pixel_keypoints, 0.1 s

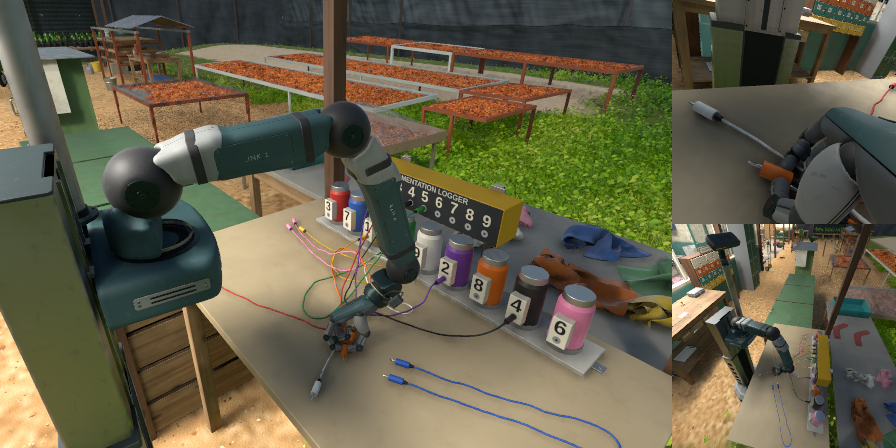R 17 293 924, -9 100 1, -98 -9 15, 0, tips 17 34 107, 19 56 108, 5 41 64. Base. Camera 1540, 0 -89 -46

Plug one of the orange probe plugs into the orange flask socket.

R512608497513689496501686497t503522486i505479485m500500500
